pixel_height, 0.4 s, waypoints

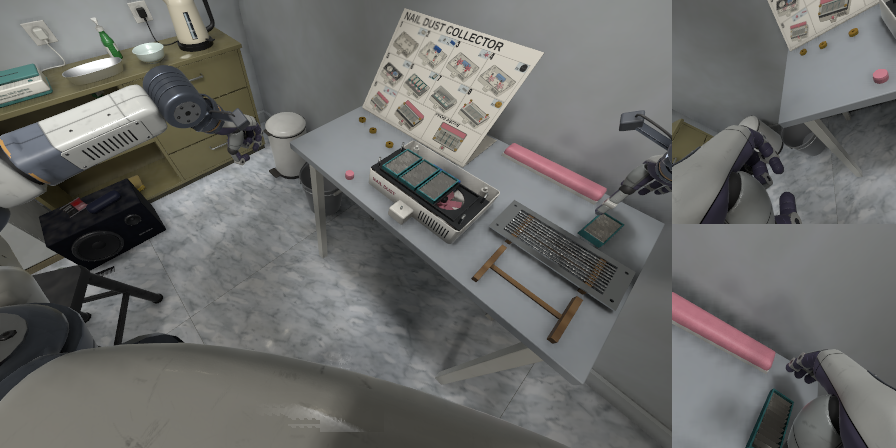R 597 414 369, -1 100 5, 82 -2 57, 96, tips 15 -16 121, 21 109 122, 4 110 123, -12 110 120, -27 106 101. L -207 417 503, 0 100 0, -37 0 -93, 11, tips 17 -29 106, 18 -66 108, 7 -43 74, -10 -40 66, -21 -40 59. Base. Head 14 54. Camera 521, 0 81 58, 100 0 0

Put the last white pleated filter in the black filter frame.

R614211062501502499500t500500500i500500500m500500500r500500500l499501499 L250155104500500500501t500501500i500500500m500500500r500500500l500500499 B500500500 E500500
